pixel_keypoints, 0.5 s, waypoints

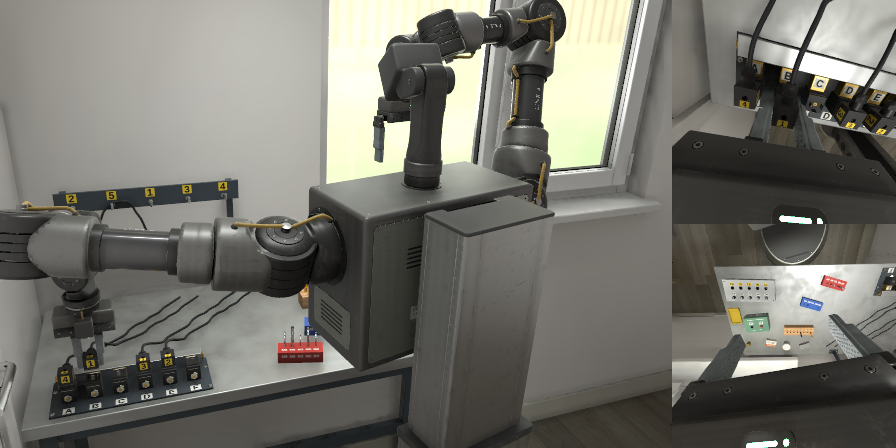R 142 -153 1280, -2 93 37, -85 17 -49, 110. L -498 275 1212, -3 93 37, 94 -10 31, 27. Base. Camera 806, 2 -93 -37

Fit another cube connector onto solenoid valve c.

R568309500 L269621511281696507270698514 B500500500
